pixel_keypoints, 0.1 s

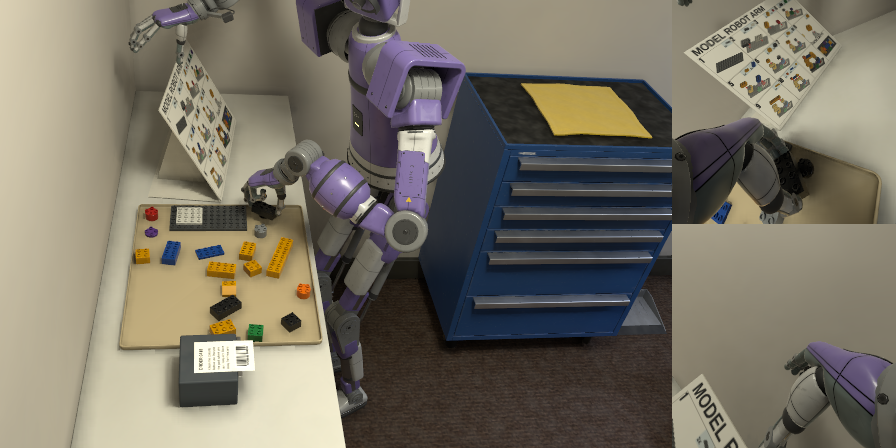R -439 -420 1722, -44 80 40, -77 -11 -63, 96, tips 15 -12 123, 21 106 124, 4 106 125, -13 107 122. L -179 -46 1771, -10 78 62, 88 36 -31, 59, tips 15 -10 124, 23 -84 125, 6 -84 125, -10 -42 56. Base. Camera 1990, 11 -78 -62

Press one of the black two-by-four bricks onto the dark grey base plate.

R339178500t500500500r500500500 L424413497433477500410466493t501484499i499509500m499507499r500501500 B500500500
